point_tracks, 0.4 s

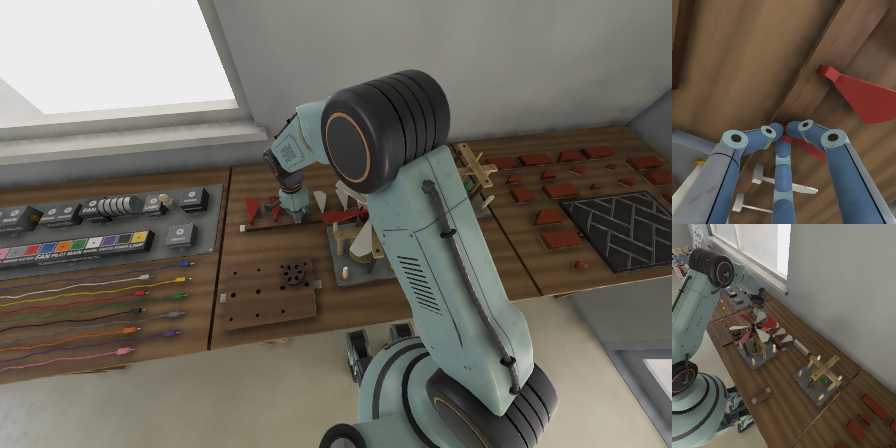R -124 -29 751, 0 50 86, -14 -86 50, 5, tips 0 -9 146, 11 5 146, -9 4 146. Base. Camera 671, 0 -51 -86
0: (292.1, 191.9, 0.647)
1: (298.1, 217.4, 0.744)
2: (297.7, 211.2, 0.757)
3: (0.000, -0.009, 0.146)
4: (0.011, 0.005, 0.146)
5: (-0.009, 0.004, 0.146)
base: (0.000, 0.000, 0.000)

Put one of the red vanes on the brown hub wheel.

0: (291.4, 189.1, 0.636)
1: (297.5, 214.7, 0.734)
2: (297.1, 209.7, 0.744)
3: (0.000, -0.004, 0.143)
4: (0.003, 0.003, 0.142)
5: (-0.001, 0.001, 0.142)
